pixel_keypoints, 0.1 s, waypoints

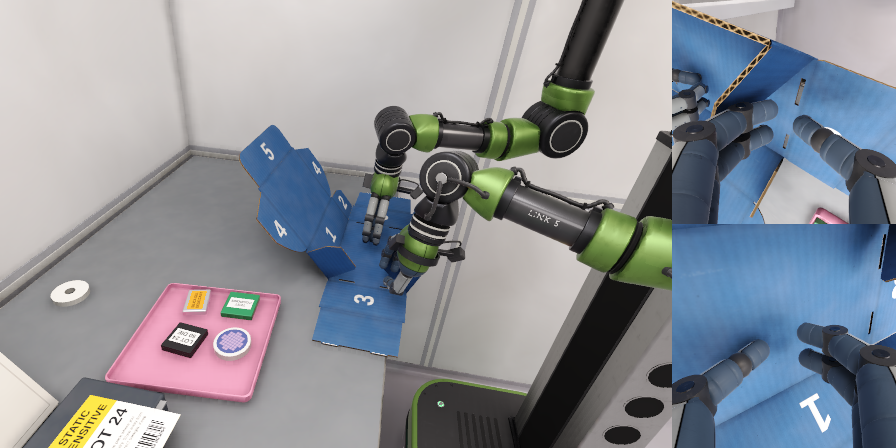R 81 26 879, -22 97 9, -19 5 -98, 22, tips 0 -20 145, 12 19 147, -12 19 147. L 100 90 737, -26 44 86, -13 86 -48, 13, tips 0 16 145, 12 -13 146, -12 -15 146. Base. Camera 512, 6 -85 -53

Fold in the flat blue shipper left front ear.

R547441503537518507534521497t500492502i500500500m500500500 L573513570559572557561545561t500500501i500497501m500500500 B500500500
